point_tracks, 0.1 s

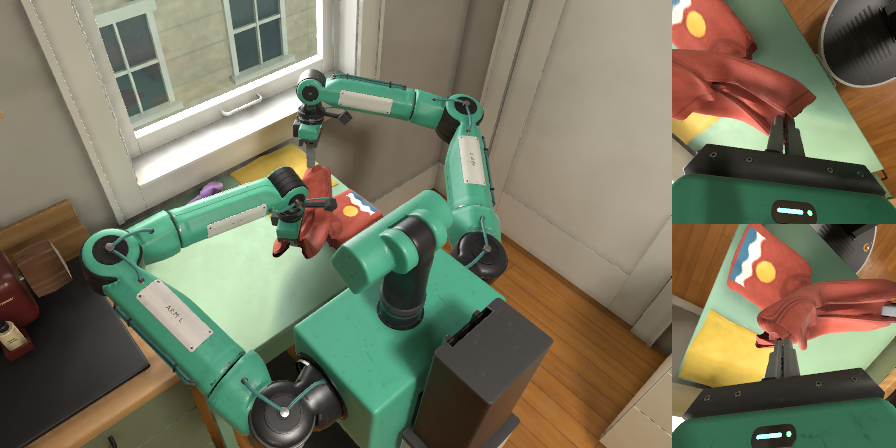R -67 -165 1416, -4 81 58, -12 57 -81, 1. L -101 38 1293, 1 54 84, -14 83 -54, 4. Base. Camera 1912, 1 -67 -74
0: (310.4, 119.6, 1.346)
1: (310.6, 159.3, 1.425)
2: (309.3, 163.1, 1.407)
10: (289.6, 210.9, 1.192)
11: (292.9, 242.8, 1.286)
12: (294.7, 234.5, 1.299)
base: (0.000, 0.000, 0.000)

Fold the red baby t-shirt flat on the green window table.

0: (323.9, 115.5, 1.353)
1: (323.0, 155.3, 1.431)
2: (321.3, 158.8, 1.415)
10: (293.6, 205.1, 1.205)
11: (297.3, 236.2, 1.301)
12: (299.5, 229.4, 1.311)
